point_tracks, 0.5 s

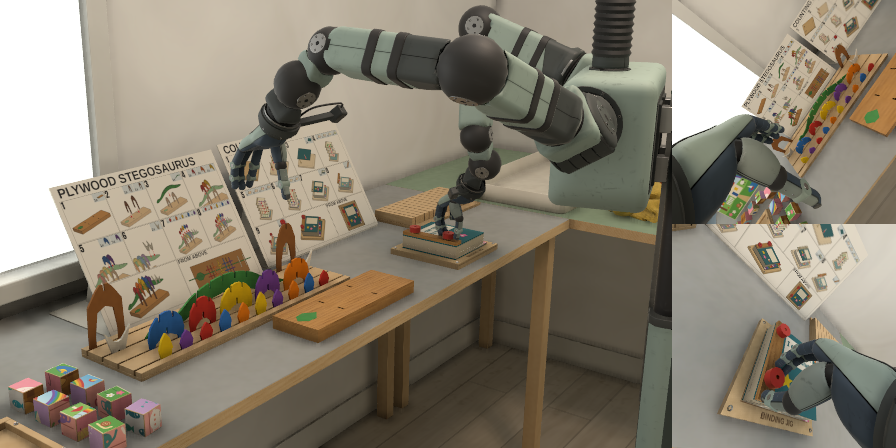R 259 19 2042, 1 96 28, -53 -23 82, 33, tips 13 16 104, 20 62 105, 5 62 106, -8 34 55. L -112 -58 1438, 0 96 29, 68 21 -70, 81, tips 13 10 103, 18 -89 104, 3 -89 105, -11 -90 102. Base. Camera 694, 0 -96 -30
0: (449.9, 180.3, 2.009)
1: (456.2, 234.3, 2.021)
2: (441.4, 228.8, 2.064)
3: (0.013, 0.016, 0.104)
4: (0.020, 0.062, 0.105)
5: (0.005, 0.062, 0.106)
6: (-0.008, 0.034, 0.055)
10: (262.8, 112.5, 1.403)
11: (285.1, 192.6, 1.402)
12: (245.5, 181.3, 1.473)
13: (0.013, 0.010, 0.103)
14: (0.018, -0.089, 0.104)
15: (0.003, -0.089, 0.105)
16: (-0.011, -0.090, 0.102)
base: (0.000, 0.000, 0.000)

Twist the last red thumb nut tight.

0: (448.7, 179.3, 2.009)
1: (458.8, 231.8, 2.032)
2: (436.3, 229.2, 2.054)
5: (0.005, 0.062, 0.105)
10: (263.2, 112.3, 1.403)
11: (285.4, 192.4, 1.403)
12: (245.8, 181.1, 1.473)
